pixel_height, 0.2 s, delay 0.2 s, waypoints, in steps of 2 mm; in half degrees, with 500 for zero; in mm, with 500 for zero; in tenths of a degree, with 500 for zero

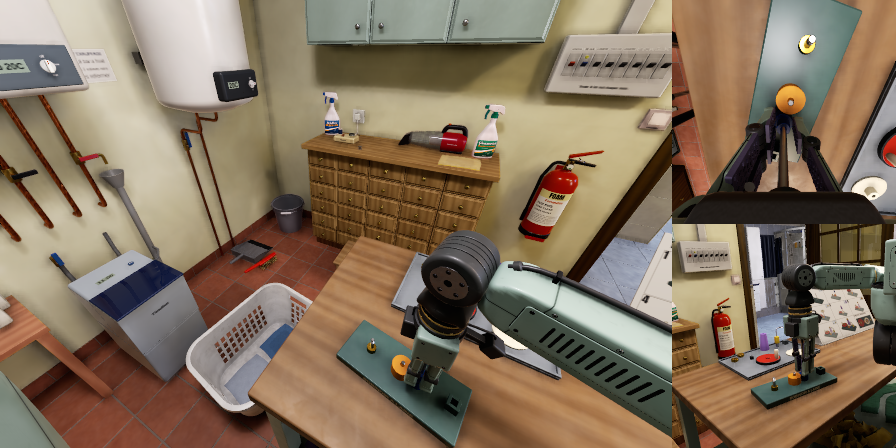R 146 455 218, 0 100 0, 39 0 92, 22. Base. Camera 1355, 0 57 82, 100 0 0

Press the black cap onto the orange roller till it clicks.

R423360465500500500506 B500500500
